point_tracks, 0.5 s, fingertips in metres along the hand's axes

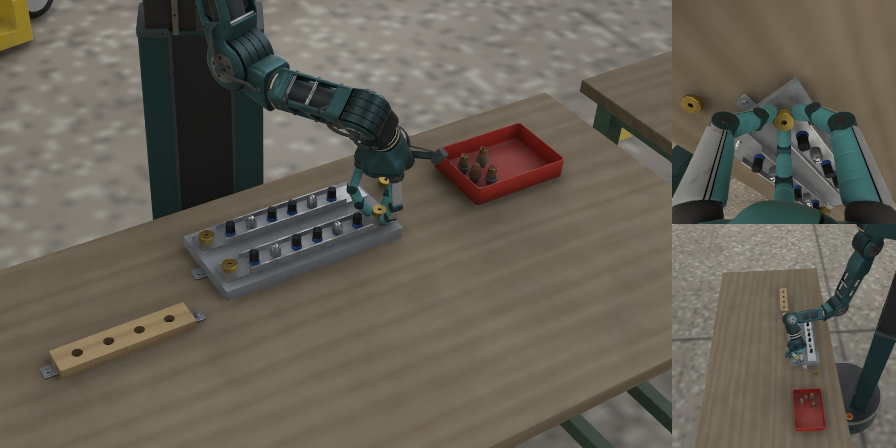R 76 -26 1931, -4 78 63, -56 50 -66, 21, tips 0 -18 153, 17 10 152, -17 10 152. Base. Camera 1229, 4 -78 -63
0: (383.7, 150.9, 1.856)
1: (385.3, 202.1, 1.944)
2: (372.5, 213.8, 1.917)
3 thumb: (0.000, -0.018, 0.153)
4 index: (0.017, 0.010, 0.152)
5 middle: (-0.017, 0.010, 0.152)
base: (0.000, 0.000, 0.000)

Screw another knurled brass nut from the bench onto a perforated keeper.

0: (383.3, 151.1, 1.856)
1: (385.6, 208.5, 1.930)
2: (371.7, 207.4, 1.931)
3 thumb: (0.000, -0.009, 0.148)
4 index: (0.004, 0.003, 0.146)
5 middle: (-0.004, 0.003, 0.146)
